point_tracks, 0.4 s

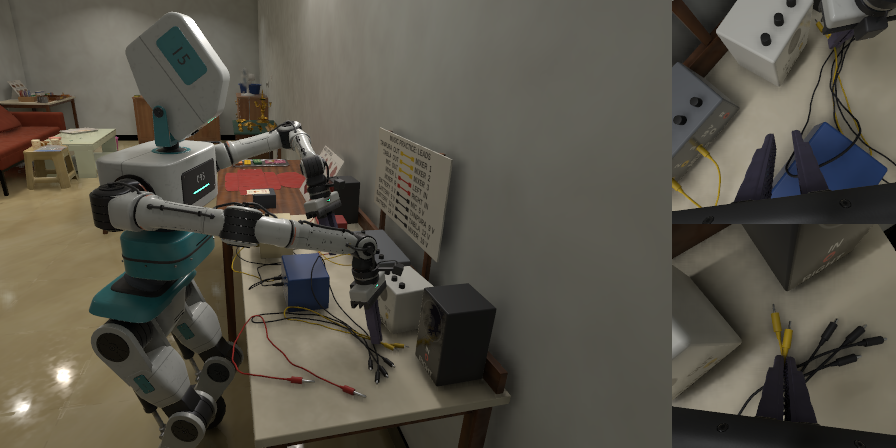R 107 300 1099, 17 95 26, -45 31 -84, 3. L -2 77 1266, 26 95 18, -50 29 -82, 23. Base. Camera 696, 4 -93 -36
0: (368.8, 295.5, 1.067)
1: (377.0, 334.3, 1.108)
2: (373.8, 339.0, 1.089)
10: (323.9, 210.7, 1.244)
11: (330.8, 250.7, 1.248)
12: (337.8, 245.9, 1.283)
base: (0.000, 0.000, 0.000)

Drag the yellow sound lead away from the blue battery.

0: (376.1, 293.0, 1.037)
1: (383.8, 334.7, 1.071)
2: (379.5, 338.4, 1.057)
